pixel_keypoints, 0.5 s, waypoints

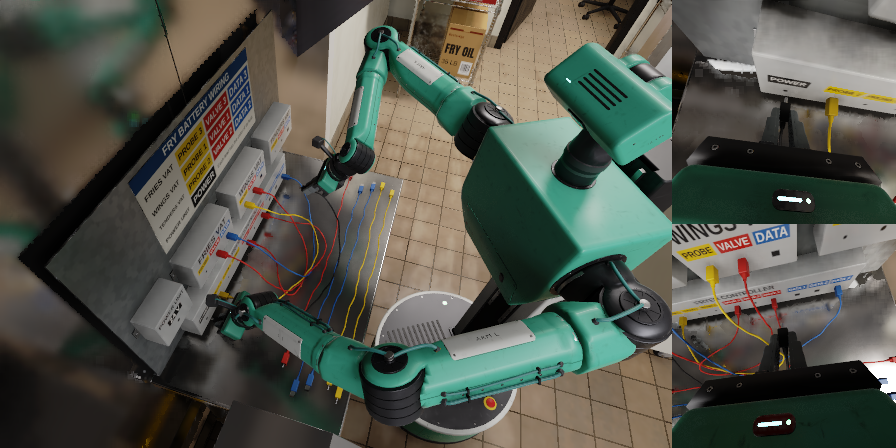R -79 -104 1129, -64 32 70, 28 -75 60, 14. L -302 256 1022, -63 31 71, 28 -76 58, 14. Base. Camera 1043, 5 -61 -79

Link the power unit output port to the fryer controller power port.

R498420500471449504473442496 L404633498386638494382648502 B500500500
